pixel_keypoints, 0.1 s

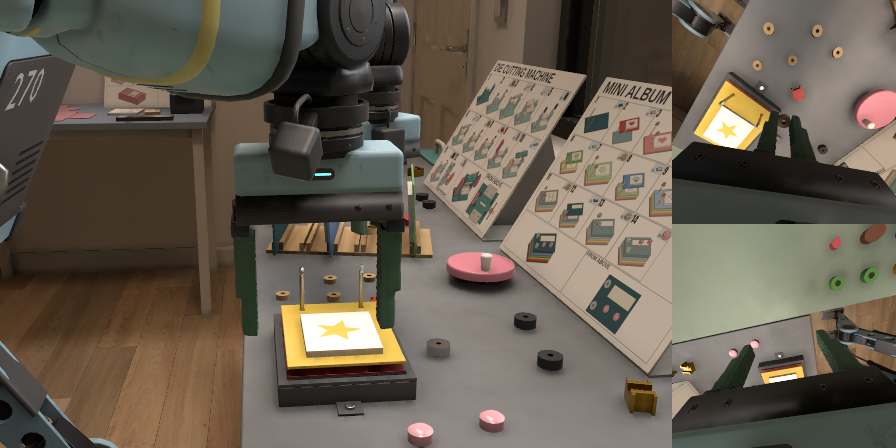R -13 64 520, 0 96 27, -99 4 -11, 87. L 38 -3 835, 0 96 28, 83 -16 53, 17. Base. Camera 348, 0 -96 -27

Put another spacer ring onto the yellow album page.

R478392463555639465403650465 L521357461529515455514518469 B500500500
